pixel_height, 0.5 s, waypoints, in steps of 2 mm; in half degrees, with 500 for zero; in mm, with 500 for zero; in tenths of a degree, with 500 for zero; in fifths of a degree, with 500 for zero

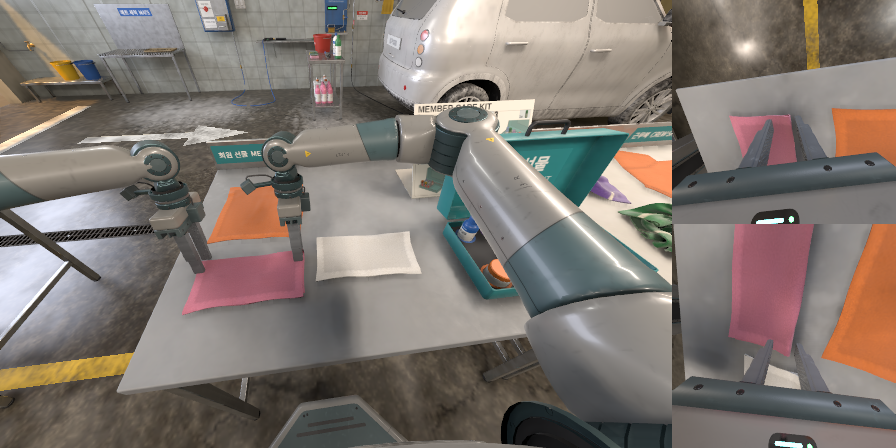R -101 473 373, 3 97 -22, -15 23 96, 40. L -341 474 337, 4 97 -23, -14 23 96, 40. Base. Head -7 45. Camera 1349, 0 71 71, 100 0 0

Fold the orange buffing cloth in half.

R295225462500500501500 L199234461 B500500500
